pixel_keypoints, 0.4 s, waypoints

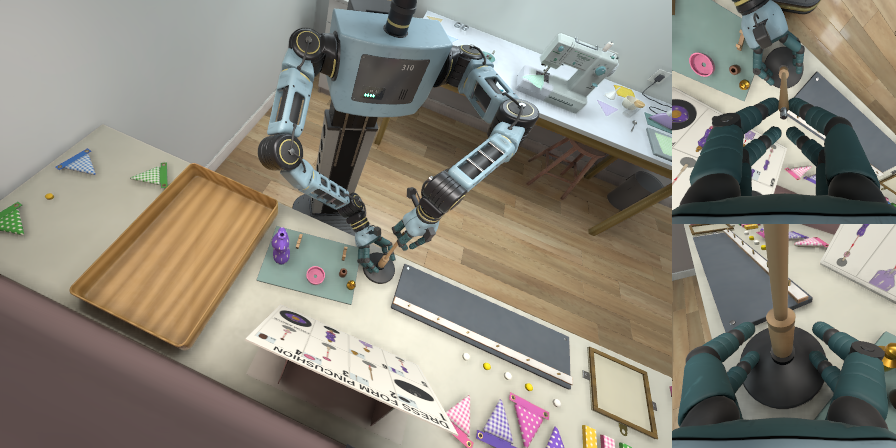R 151 132 1007, 48 88 7, -78 46 -42, 59, tips 19 -38 131, 19 37 131, -19 38 131, -19 -37 131. L 193 44 822, -16 51 85, 95 -14 27, 7, tips 19 11 132, 19 -12 132, -19 -10 131, -19 10 131. Base. Camera 937, 16 -51 -85

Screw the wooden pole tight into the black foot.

R527511505551549505534567505t500500500i500500500m500499500r500497501 L580485500566524493560517507t500493497i500509496m500510497r500490497 B500500500
